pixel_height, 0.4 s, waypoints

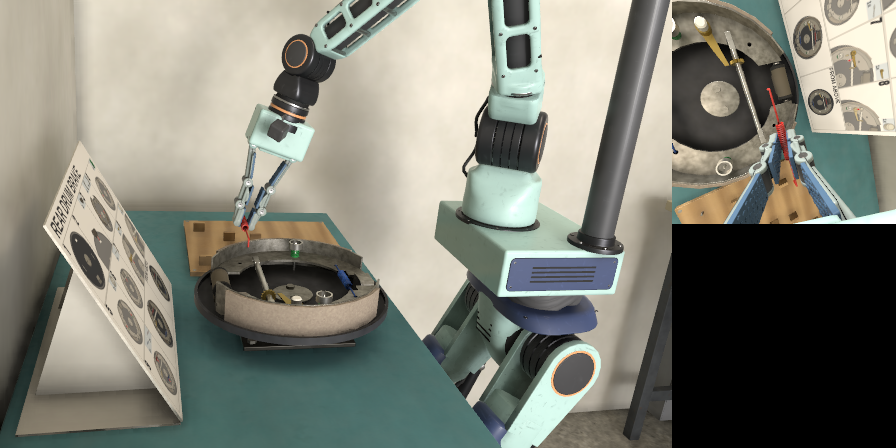R -118 362 1091, -30 95 -7, -92 -31 -23, 11. Base. Camera 514, 3 32 95, 100 -9 0

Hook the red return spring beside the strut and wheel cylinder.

R249248122499500500489 B500500500
